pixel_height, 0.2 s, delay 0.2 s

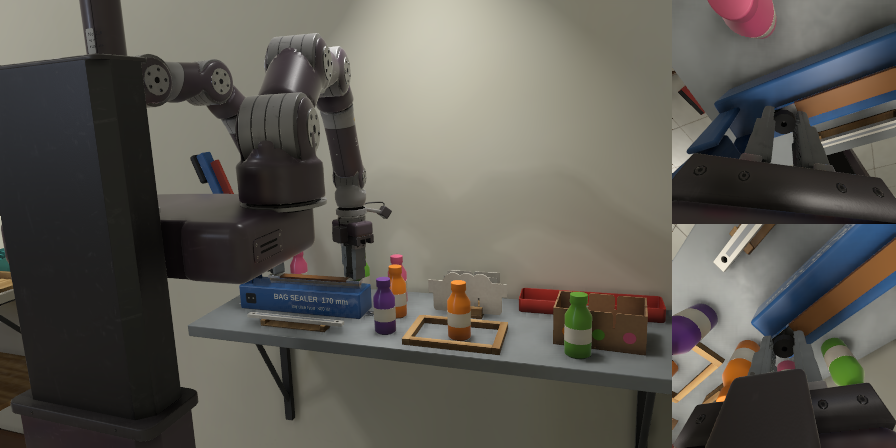R 20 372 1275, 0 100 -1, -59 0 81, 24. L -173 371 1358, 0 100 0, 58 0 -82, 24. Base. Camera 472, -1 20 98, 100 6 0

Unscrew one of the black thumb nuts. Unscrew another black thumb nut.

R353271101501489500492 L274266101500488500492 B500500500
